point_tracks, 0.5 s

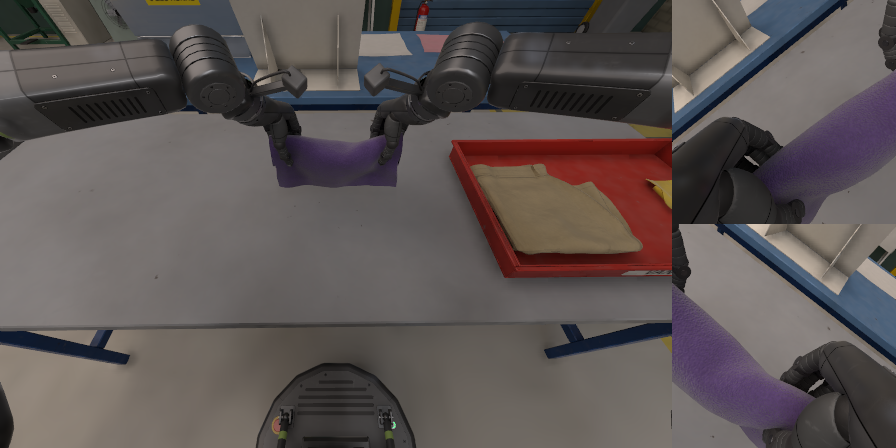R 91 -149 502, -15 61 77, -19 -79 59, 27, tips 15 26 124, 21 69 126, 4 68 125, -13 63 122, -28 65 109. L -93 -147 504, 15 62 77, -19 78 -59, 27, tips 15 -28 125, 21 -71 125, 4 -69 126, -12 -65 122, -28 -67 109. Base. Head 0 46. Camera 481, 0 -60 -80
0: (399.3, 92.2, 0.409)
1: (382.0, 158.8, 0.488)
2: (375.4, 145.0, 0.516)
3: (0.015, 0.026, 0.124)
4: (0.021, 0.069, 0.126)
5: (0.004, 0.068, 0.125)
6: (-0.013, 0.063, 0.122)
7: (-0.028, 0.065, 0.109)
10: (270.5, 93.9, 0.412)
11: (287.3, 159.9, 0.491)
12: (294.0, 146.3, 0.518)
13: (0.015, -0.028, 0.125)
14: (0.021, -0.071, 0.125)
15: (0.004, -0.069, 0.126)
16: (-0.012, -0.065, 0.122)
17: (-0.028, -0.067, 0.109)
base: (0.000, 0.000, 0.000)
head: (-0.001, 0.799)

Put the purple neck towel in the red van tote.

0: (399.5, 92.1, 0.408)
1: (382.1, 158.5, 0.487)
2: (375.6, 145.2, 0.514)
3: (0.015, 0.027, 0.124)
4: (0.021, 0.068, 0.125)
5: (0.004, 0.069, 0.125)
10: (270.2, 93.7, 0.411)
11: (287.4, 159.5, 0.490)
12: (293.7, 146.6, 0.516)
13: (0.015, -0.030, 0.125)
14: (0.021, -0.070, 0.125)
15: (0.004, -0.068, 0.125)
16: (-0.012, -0.064, 0.122)
base: (-0.016, -0.156, 0.002)
